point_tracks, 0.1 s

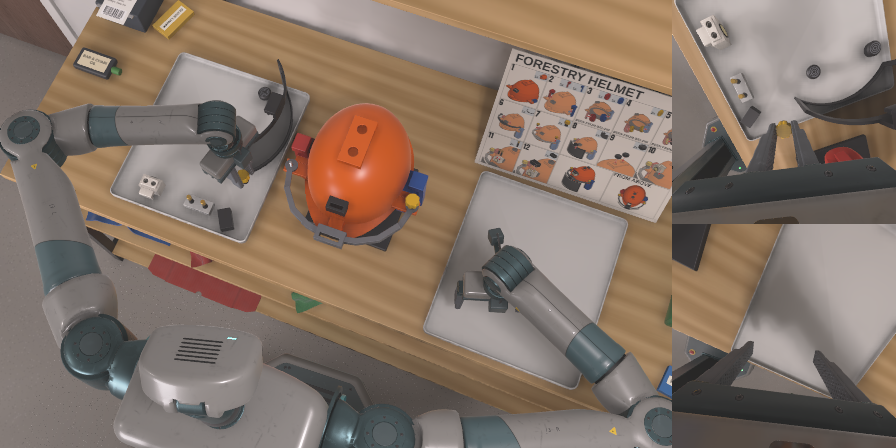R 312 163 1573, 6 32 95, 100 5 -8, 111. L -203 -105 1675, 8 32 94, 57 -79 22, 27. Base. Camera 1657, -6 -32 -95
0: (495.7, 288.9, 1.460)
1: (455.1, 301.0, 1.578)
2: (519.8, 304.6, 1.568)
10: (230.7, 152.5, 1.561)
11: (248.3, 166.6, 1.680)
12: (235.5, 183.2, 1.670)
base: (0.000, 0.000, 0.000)

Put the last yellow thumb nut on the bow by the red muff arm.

0: (495.7, 288.8, 1.460)
1: (455.1, 301.0, 1.578)
2: (519.8, 304.6, 1.568)
10: (230.7, 146.6, 1.498)
11: (244.0, 162.2, 1.617)
12: (242.9, 180.1, 1.603)
